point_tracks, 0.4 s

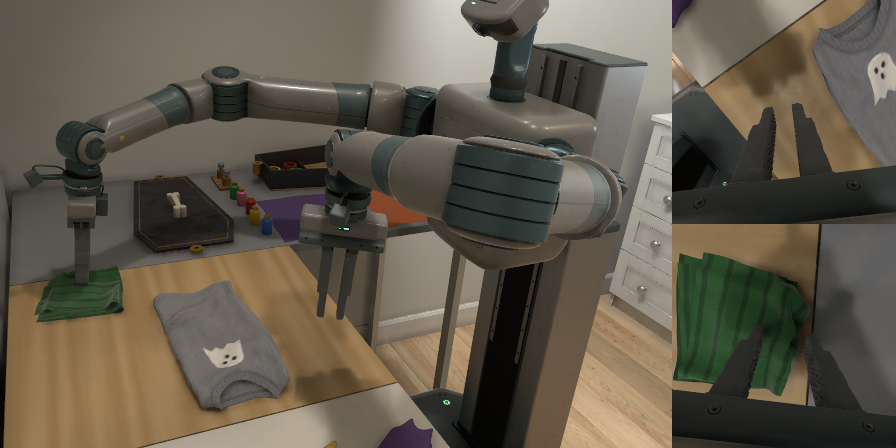R -498 90 1247, -15 91 38, -30 -41 86, 46. L -8 136 1017, -13 91 39, -99 -13 -4, 20. Base. Camera 1423, 6 -91 -42
0: (81.7, 212.7, 1.202)
1: (80.9, 276.9, 1.218)
2: (82.4, 261.1, 1.276)
10: (340.2, 240.0, 0.971)
11: (317.6, 306.0, 1.016)
12: (342.2, 309.1, 1.018)
base: (0.000, 0.000, 0.000)

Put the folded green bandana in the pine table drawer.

0: (82.1, 218.7, 1.206)
1: (81.2, 282.5, 1.223)
2: (83.0, 266.5, 1.281)
